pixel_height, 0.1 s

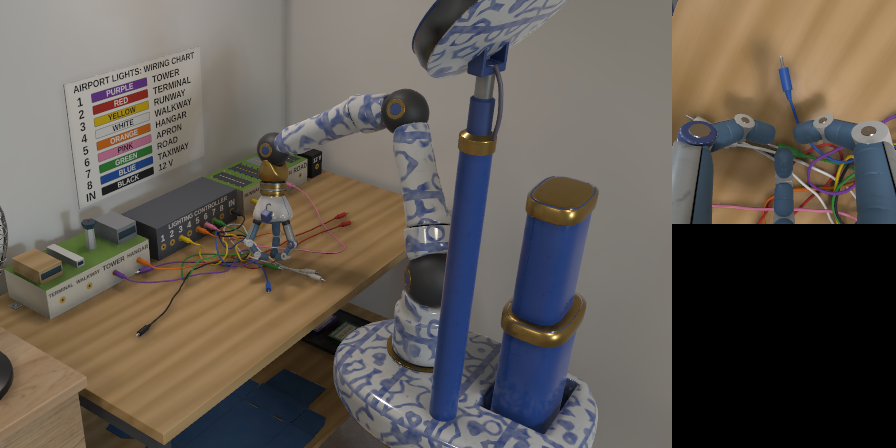R -111 915 1564, 1 96 -29, -81 18 55, 19, tips 0 -18 132, 15 9 133, -15 9 133. Base. Camera 960, 2 46 89, 100 -4 0

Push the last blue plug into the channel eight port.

R268265037497476498500i500500500m500500500
